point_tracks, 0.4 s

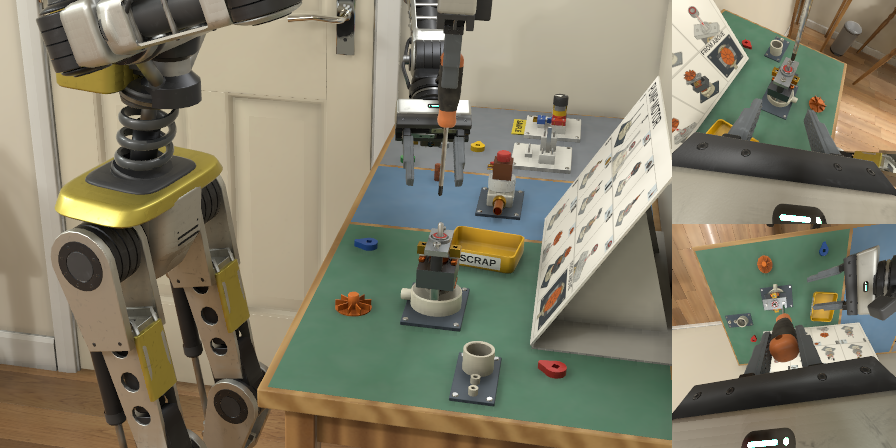R 151 -198 1431, -4 91 42, 10 -42 90, 32. L 144 -70 1585, -1 89 -46, -100 -2 0, 60. Base. Camera 753, 1 -91 -42
0: (457.1, -17.8, 1.381)
1: (449.0, 78.9, 1.408)
2: (449.1, 67.3, 1.455)
10: (431.2, 106.5, 1.641)
11: (406.1, 174.6, 1.585)
12: (460.8, 175.6, 1.586)
base: (0.000, 0.000, 0.000)

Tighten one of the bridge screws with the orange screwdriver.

0: (453.4, 5.6, 1.390)
1: (449.2, 100.1, 1.421)
2: (447.6, 90.1, 1.459)
10: (431.1, 106.8, 1.640)
11: (406.0, 175.0, 1.585)
12: (460.7, 176.0, 1.585)
